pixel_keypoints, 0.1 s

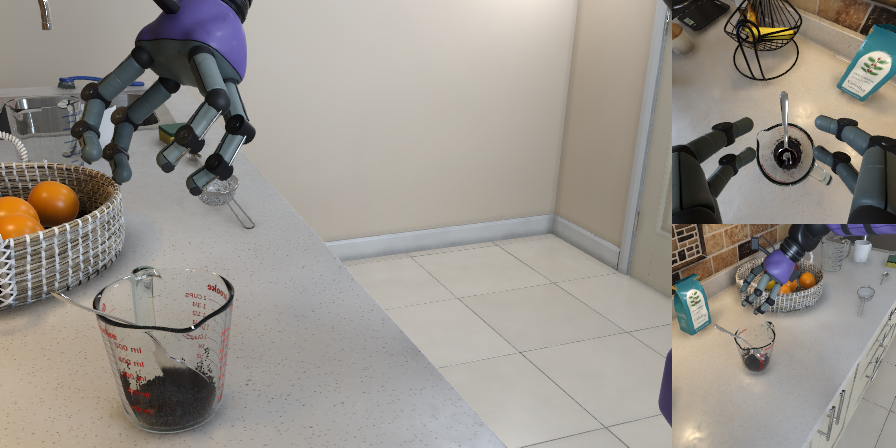R -149 -43 564, -29 91 -29, -87 -13 48, 61, tips 18 -38 139, 18 39 140, -18 39 140, -18 -39 140. Camera 374, 0 -94 -34

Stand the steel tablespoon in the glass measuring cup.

R365208505354406503273393507t500500500i500500500m500500500r500500500
